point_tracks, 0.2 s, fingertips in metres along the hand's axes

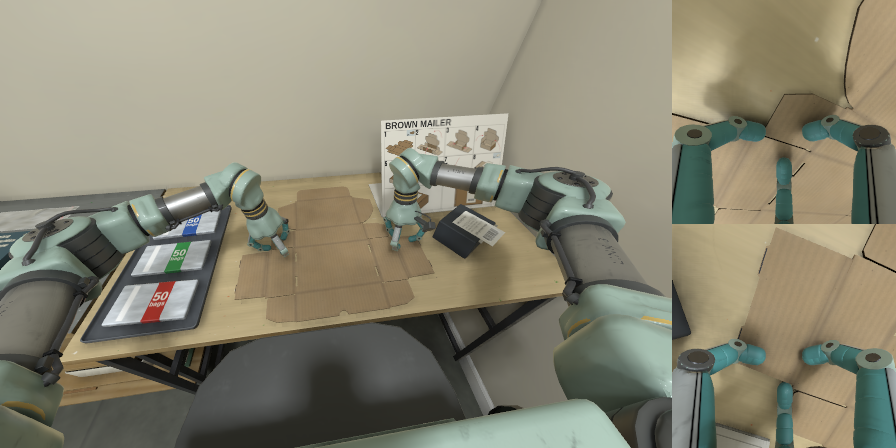R 198 54 683, 9 80 60, -100 7 6, 45, tips 0 -30 133, 26 15 133, -26 15 132. L -169 69 668, 18 66 72, 37 -73 58, 44, tips 0 30 133, 26 -15 132, -26 -15 132. Base. Camera 532, 0 -70 -72
0: (403.4, 207.9, 0.611)
1: (410.5, 240.2, 0.681)
2: (389.1, 241.5, 0.685)
3 thumb: (0.000, -0.030, 0.133)
4 index: (0.026, 0.015, 0.133)
5 middle: (-0.026, 0.015, 0.132)
10: (261.4, 219.0, 0.581)
11: (283.7, 238.0, 0.686)
12: (272.7, 254.9, 0.649)
13 thumb: (0.000, 0.030, 0.133)
14 index: (0.026, -0.015, 0.132)
15 middle: (-0.026, -0.015, 0.132)
base: (0.000, 0.000, 0.000)

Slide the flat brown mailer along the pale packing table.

0: (404.1, 205.3, 0.611)
1: (411.4, 238.0, 0.680)
2: (389.8, 239.3, 0.684)
5 middle: (-0.027, 0.015, 0.133)
10: (260.8, 217.9, 0.580)
11: (283.4, 237.0, 0.685)
12: (272.2, 254.2, 0.648)
13 thumb: (0.000, 0.030, 0.132)
14 index: (0.027, -0.017, 0.133)
